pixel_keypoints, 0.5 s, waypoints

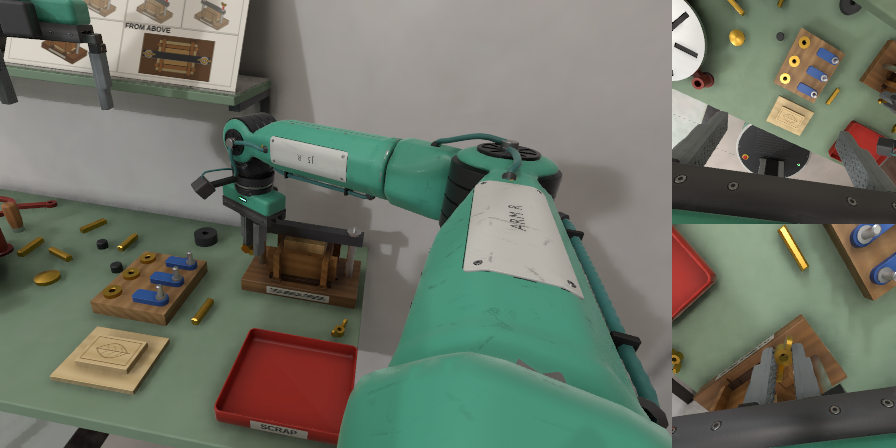R -155 41 659, -12 86 50, -81 -38 45, 17. L -387 -176 486, -10 86 50, 98 0 20, 110. Camera 503, 10 -86 -50

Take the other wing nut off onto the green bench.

R401529532407610533402601525 L194159502
